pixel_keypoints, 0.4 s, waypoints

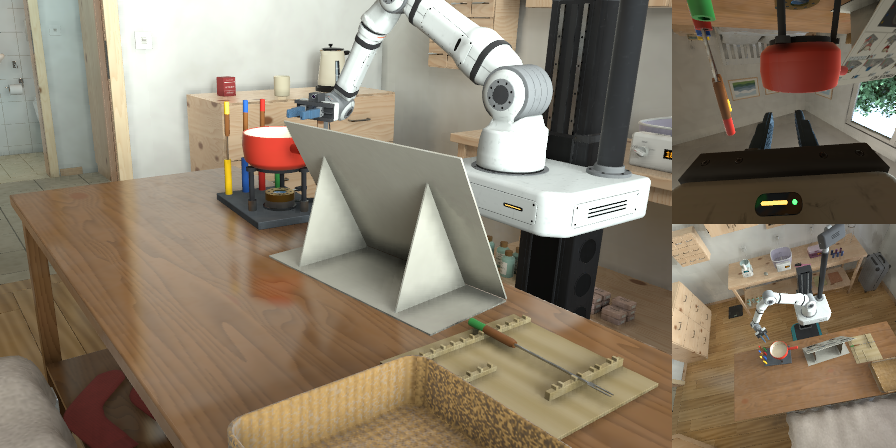R -97 -276 1581, -47 26 -84, 88 20 -43, 30. Base. Camera 449, 1 -95 -31

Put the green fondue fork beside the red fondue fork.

R493311460484332446504334462 B500500500
